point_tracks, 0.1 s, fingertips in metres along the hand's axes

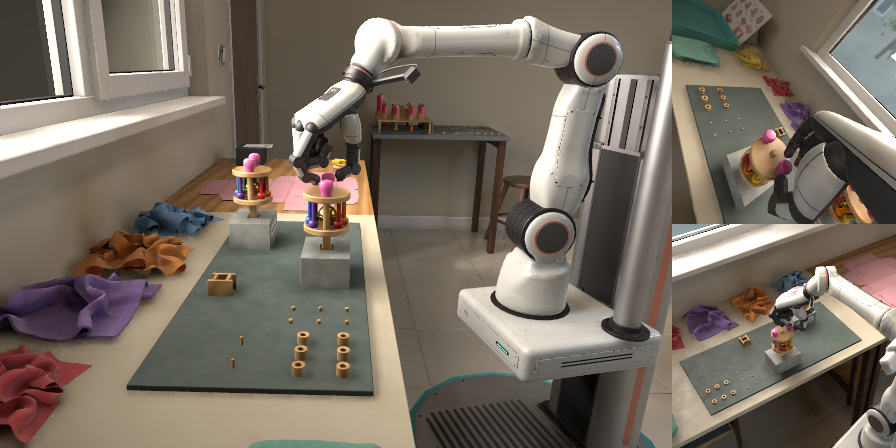R -17 -77 987, -1 95 31, -84 16 -51, 19, tips 24 38 154, 24 95 157, 9 62 105, -14 58 93, -30 55 84. Base. Camera 410, 1 -95 -30
0: (326.7, 119.1, 0.949)
1: (334.8, 181.5, 0.997)
2: (317.6, 183.9, 0.977)
3 thumb: (0.024, 0.038, 0.154)
4 index: (0.024, 0.095, 0.157)
5 middle: (0.009, 0.062, 0.105)
6 ring: (-0.014, 0.058, 0.093)
7 little: (-0.030, 0.055, 0.084)
base: (0.000, 0.000, 0.000)

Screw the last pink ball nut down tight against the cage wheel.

0: (325.8, 119.2, 0.950)
1: (332.3, 181.2, 1.000)
2: (318.5, 184.5, 0.972)
4 index: (0.024, 0.095, 0.156)
5 middle: (0.009, 0.061, 0.105)
7 little: (-0.030, 0.056, 0.084)
